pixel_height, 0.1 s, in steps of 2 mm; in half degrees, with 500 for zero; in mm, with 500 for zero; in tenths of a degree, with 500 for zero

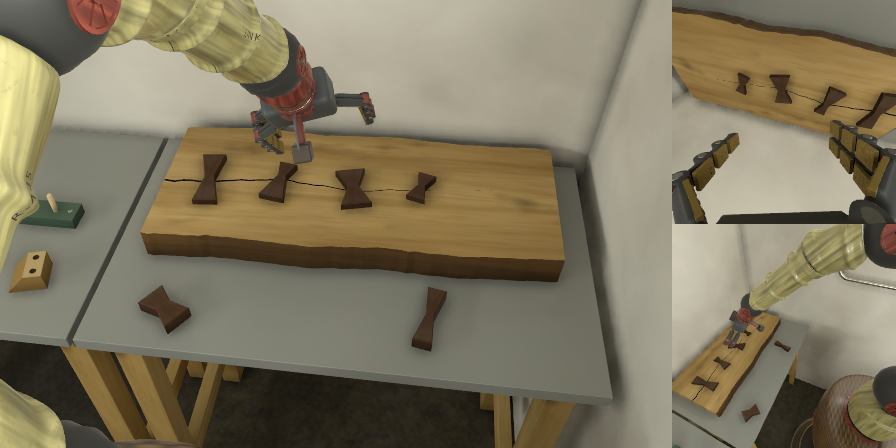R -31 642 808, 19 80 56, -97 25 -3, 132. Base. Camera 1692, -1 73 69, 100 2 0

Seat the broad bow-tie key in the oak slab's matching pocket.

done
